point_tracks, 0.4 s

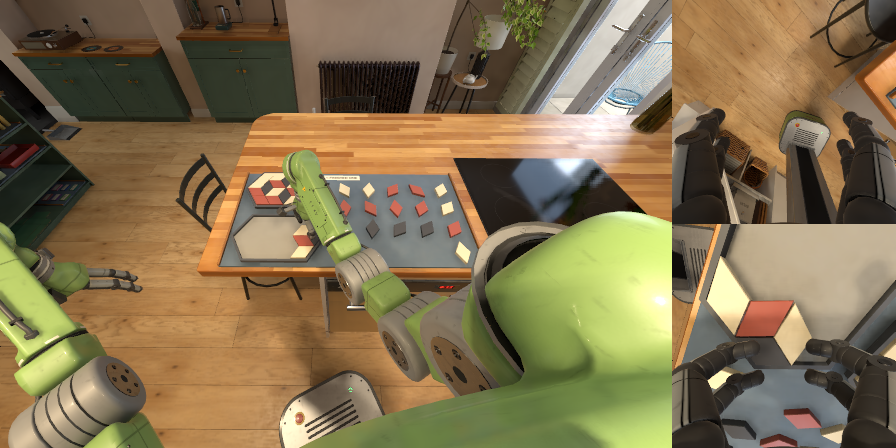R -88 9 821, 0 60 80, -53 -68 51, 45, tips 18 -31 131, 18 30 131, -18 30 131, -18 -30 131. L -544 182 564, 0 61 80, 75 -53 40, 126, tips 18 74 147, 18 -74 147, -18 -74 147, -18 74 147. Base. Head -25 53. Camera 713, 0 -61 -80
0: (305.4, 201.5, 0.726)
1: (313.4, 232.4, 0.805)
2: (304.2, 219.2, 0.838)
3: (0.018, -0.031, 0.131)
4: (0.018, 0.030, 0.131)
5: (-0.018, 0.030, 0.131)
6: (-0.018, -0.030, 0.131)
10: (50.2, 280.4, 0.468)
11: (132.7, 282.4, 0.593)
12: (60.3, 324.4, 0.534)
13: (0.018, 0.074, 0.147)
14: (0.018, -0.074, 0.147)
15: (-0.018, -0.074, 0.147)
16: (-0.018, 0.074, 0.147)
base: (0.000, 0.000, 0.000)
head: (-0.431, 0.918)

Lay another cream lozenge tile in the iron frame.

0: (335.8, 203.3, 0.713)
1: (342.7, 233.9, 0.793)
2: (329.1, 221.9, 0.823)
3: (0.018, -0.032, 0.131)
4: (0.018, 0.032, 0.130)
5: (-0.018, 0.032, 0.131)
6: (-0.018, -0.031, 0.130)
10: (50.5, 280.3, 0.468)
11: (132.9, 282.3, 0.593)
12: (60.5, 324.4, 0.534)
